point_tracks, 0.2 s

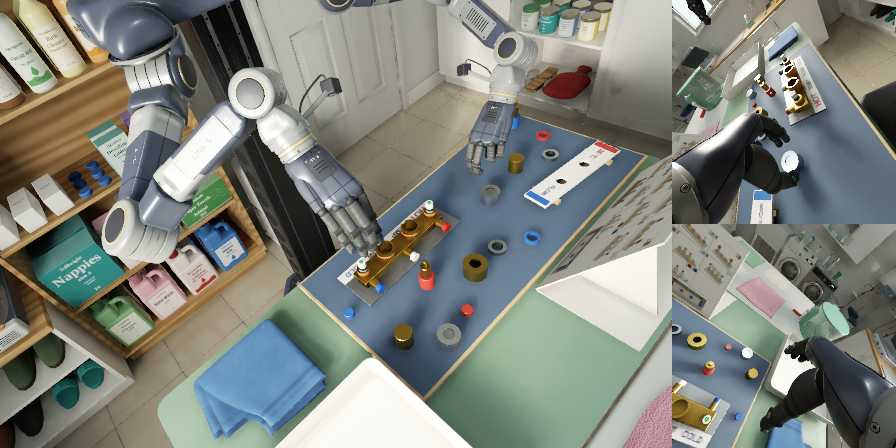R 22 -3 667, 22 66 72, 64 45 -62, 96, tips 15 -12 123, 21 106 124, 4 106 125, -13 107 122, -28 104 102. L 338 -146 970, 22 67 71, 59 -67 45, 44, tips 15 -17 125, 24 -76 125, 6 -77 125, -10 -40 65, -21 -39 58. Base. Camera 780, -22 -66 -71
0: (331.9, 163.3, 0.581)
1: (326.1, 205.4, 0.703)
2: (374.6, 238.5, 0.631)
3: (0.015, -0.012, 0.123)
4: (0.021, 0.106, 0.124)
5: (0.004, 0.106, 0.125)
6: (-0.013, 0.107, 0.122)
7: (-0.028, 0.104, 0.102)
10: (482.7, 115.6, 0.885)
11: (487.2, 151.6, 0.985)
12: (475.2, 168.4, 0.956)
13: (0.015, -0.017, 0.125)
14: (0.024, -0.076, 0.125)
15: (0.006, -0.077, 0.125)
16: (-0.010, -0.040, 0.065)
17: (-0.021, -0.039, 0.058)
base: (0.000, 0.000, 0.000)

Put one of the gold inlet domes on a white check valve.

0: (331.8, 163.3, 0.581)
1: (326.1, 205.5, 0.703)
2: (374.5, 238.6, 0.631)
10: (501.7, 106.7, 0.899)
11: (504.4, 142.8, 0.999)
12: (492.8, 159.2, 0.970)
16: (-0.010, -0.040, 0.066)
17: (-0.022, -0.039, 0.059)
